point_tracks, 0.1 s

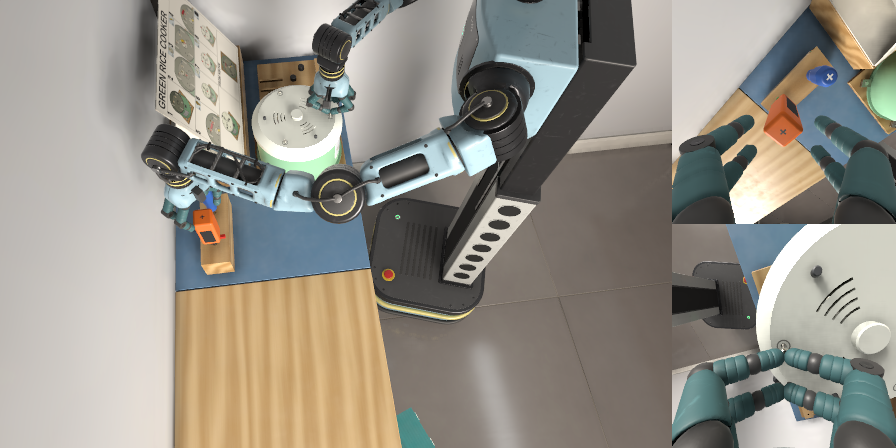R -12 -294 1265, -2 43 90, -99 -13 4, 0, tips 19 -7 109, 19 8 110, -19 6 108, -19 -6 108. L -294 -32 1045, -2 43 90, 61 -71 35, 62, tips 19 39 131, 19 -39 131, -19 -39 131, -19 39 131. Base. Camera 1971, 2 -43 -90
0: (330.7, 75.4, 1.156)
1: (334.1, 108.7, 1.264)
2: (326.4, 107.8, 1.265)
3: (0.019, -0.007, 0.109)
4: (0.019, 0.008, 0.110)
5: (-0.019, 0.006, 0.108)
6: (-0.019, -0.006, 0.108)
10: (181.4, 178.9, 0.937)
11: (209.7, 194.5, 1.060)
12: (182.4, 221.5, 1.031)
13: (0.019, 0.039, 0.131)
14: (0.019, -0.039, 0.131)
15: (-0.019, -0.039, 0.131)
16: (-0.019, 0.039, 0.131)
base: (0.000, 0.000, 0.000)

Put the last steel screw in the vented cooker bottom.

0: (330.5, 75.8, 1.158)
1: (334.0, 109.1, 1.265)
2: (326.2, 108.2, 1.266)
3: (0.019, -0.003, 0.106)
4: (0.019, 0.003, 0.106)
5: (-0.019, 0.003, 0.106)
6: (-0.019, -0.003, 0.106)
